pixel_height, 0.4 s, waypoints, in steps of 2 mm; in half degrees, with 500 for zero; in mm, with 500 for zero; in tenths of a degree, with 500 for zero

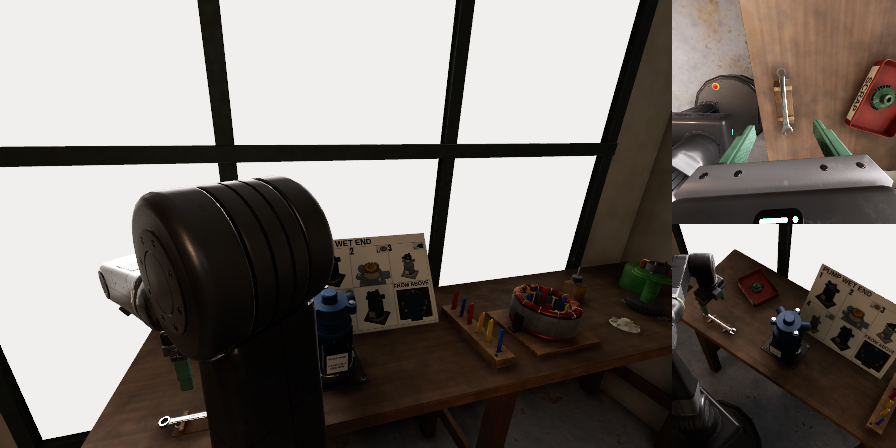R -284 434 441, 0 100 0, -22 0 98, 82. Base. Camera 1350, 0 30 95, 100 0 0

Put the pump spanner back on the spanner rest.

R191357466499500500528 B500500501
